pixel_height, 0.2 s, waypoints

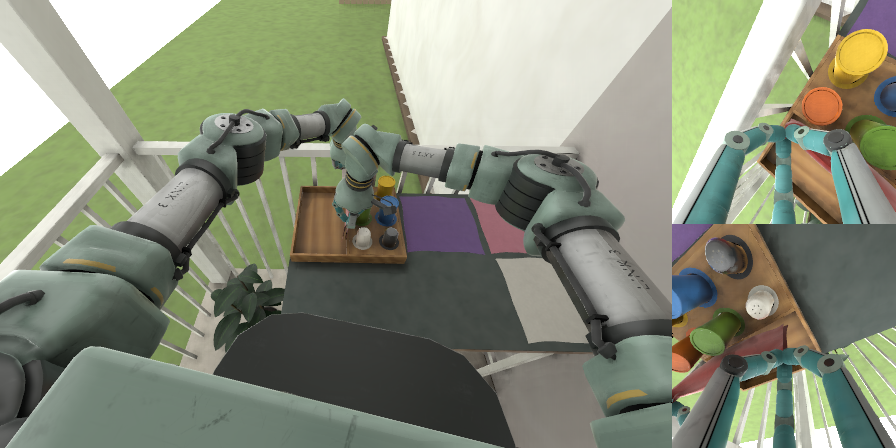R 33 525 429, -10 99 10, -88 -4 -48, 0, tips 0 -8 145, 7 1 143, -7 5 145. L 39 525 661, 12 88 45, 86 14 -49, 0, tips 0 10 144, 6 -3 143, -5 -3 144. Base. Head 12 52. Camera 706, 0 79 62, 100 0 0

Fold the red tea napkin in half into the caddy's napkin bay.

R347223162500500500500t500508495i488496493m513492491 L347168162500500500500t500492496i489505493m510507493 B500500500 E501500
